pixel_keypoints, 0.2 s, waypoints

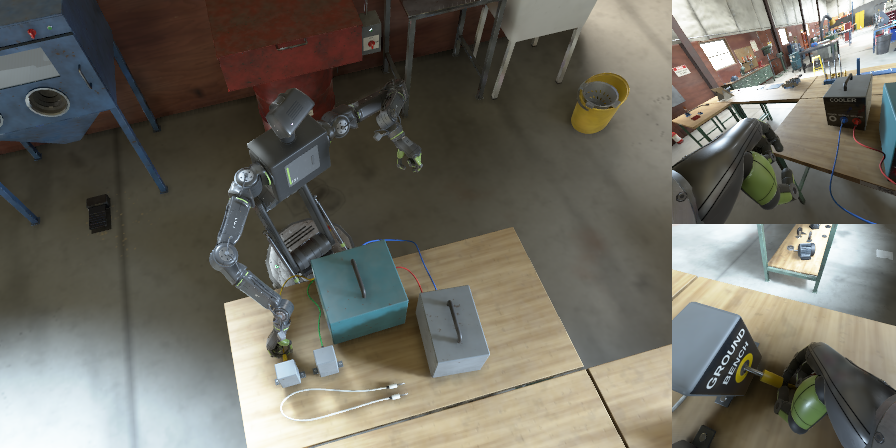R -196 513 2055, 46 74 49, -89 41 22, 0, tips 17 35 106, 19 53 108, 7 46 62, -10 43 55, -22 42 50. L 288 -208 2078, 8 82 57, -81 -27 51, 15, tips 17 -26 107, 17 -68 108, 6 -43 75, -10 -40 67, -21 -39 59. Base. Camera 2040, -6 -50 -86

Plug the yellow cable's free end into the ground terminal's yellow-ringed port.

R433666500t501509496i502491495m500500500r500500500l500500500 L571379500t500500500i500500500m500500500r500500500l500500500 B500500500
